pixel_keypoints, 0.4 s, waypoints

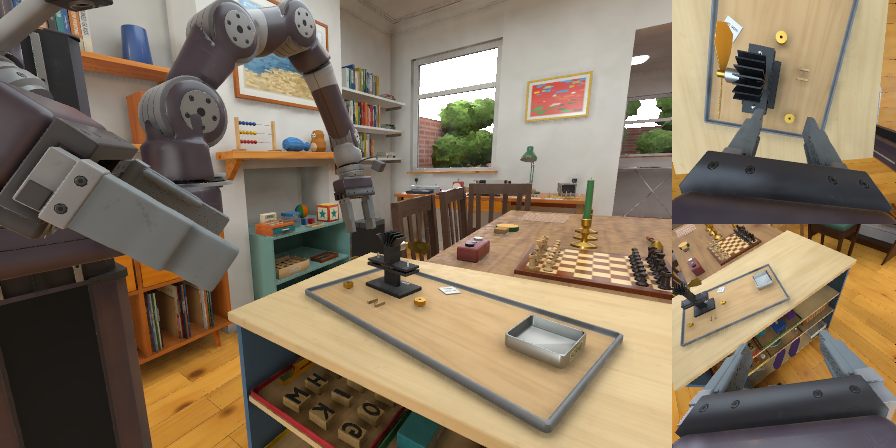R -91 10 228, 75 53 40, 36 19 -91, 94. L 63 5 809, 18 98 -3, -79 13 -59, 56. Base. Camera 326, -3 -98 -18

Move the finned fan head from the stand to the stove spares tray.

R180360498373498499372557499 L555421457544496488566491488 B500500500
